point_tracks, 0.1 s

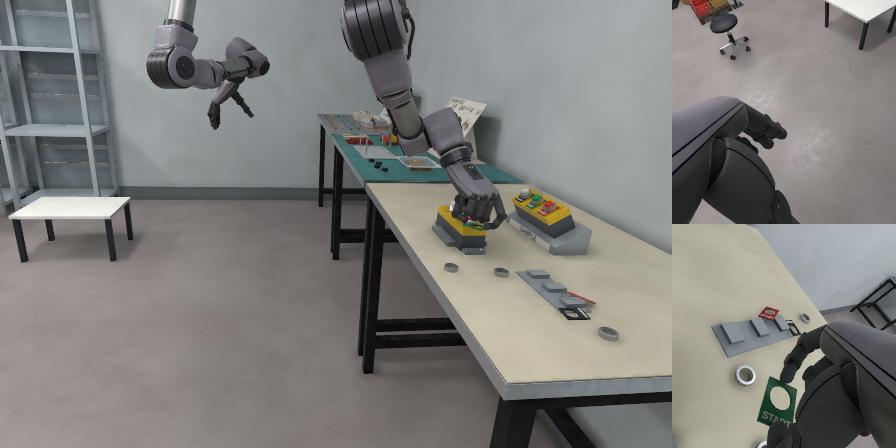R 294 8 957, -4 94 33, 61 29 -74, 23, tips 15 20 109, 23 71 110, 5 44 64, -12 42 57, -28 39 52. L -338 -348 1494, 25 78 58, 97 -21 -12, 96, tips 15 12 123, 26 -105 124, 5 -106 125, -16 -106 122, -40 -102 103. Base. Camera 1211, 4 -94 -34
0: (482.5, 171.0, 0.918)
1: (465.6, 223.6, 0.973)
2: (482.5, 229.6, 0.942)
3: (0.015, 0.020, 0.109)
4: (0.023, 0.071, 0.110)
5: (0.005, 0.044, 0.064)
6: (-0.012, 0.042, 0.057)
7: (-0.028, 0.039, 0.052)
10: (218.1, 82.8, 1.424)
11: (249.1, 113.2, 1.486)
12: (216.1, 121.8, 1.501)
13: (0.015, 0.012, 0.123)
14: (0.026, -0.105, 0.124)
15: (0.005, -0.106, 0.125)
16: (-0.016, -0.106, 0.122)
17: (-0.040, -0.102, 0.103)
base: (0.000, 0.000, 0.000)

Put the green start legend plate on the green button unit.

0: (478.6, 163.5, 0.957)
1: (464.5, 215.7, 1.005)
2: (476.7, 218.5, 0.990)
3: (0.015, 0.025, 0.108)
4: (0.022, 0.066, 0.109)
5: (0.005, 0.045, 0.065)
7: (-0.027, 0.038, 0.053)
10: (218.1, 82.8, 1.424)
11: (249.1, 113.2, 1.487)
12: (216.1, 121.7, 1.501)
